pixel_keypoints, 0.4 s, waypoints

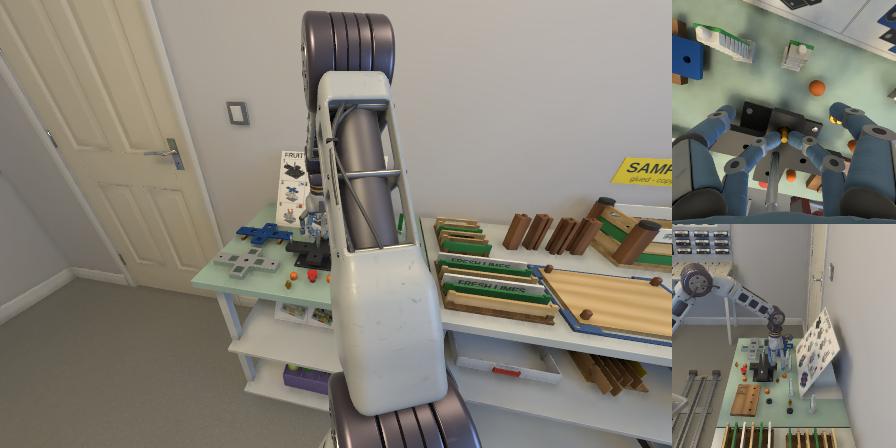R -49 30 812, 0 86 51, 99 -7 12, 105, tips 18 -62 146, 18 59 147, -18 11 146, -18 -11 146. Base. Head -52 31. Camera 511, 0 -86 -51

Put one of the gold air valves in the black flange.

R483465502465515501504511503t500500500i500501501m500503499r500497499 B500500500
